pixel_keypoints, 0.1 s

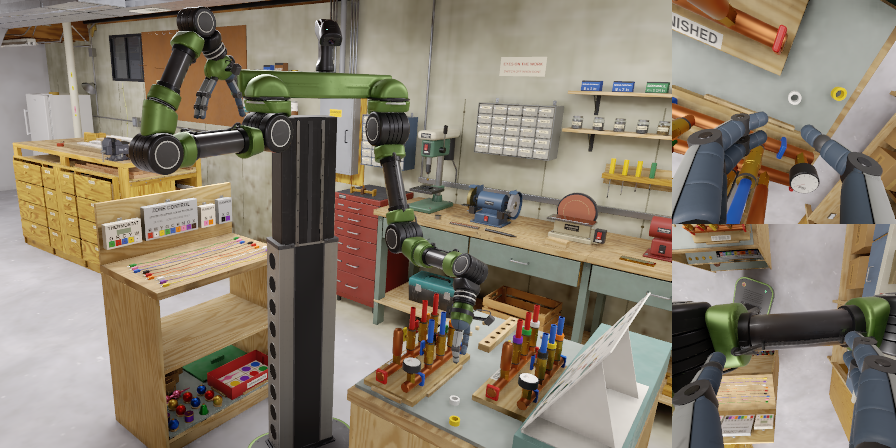R -314 -306 1406, -2 96 27, -61 20 -76, 126, tips 0 -75 146, 12 74 147, -12 74 147. L 339 358 1424, -3 96 28, -40 25 -88, 36, tips 0 27 145, 12 -25 146, -12 -26 146. Base. Camera 1733, 3 -96 -27

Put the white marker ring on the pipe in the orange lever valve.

R384264500 L622666498616733494621717500t500500500i500500500m500499500 B500500500
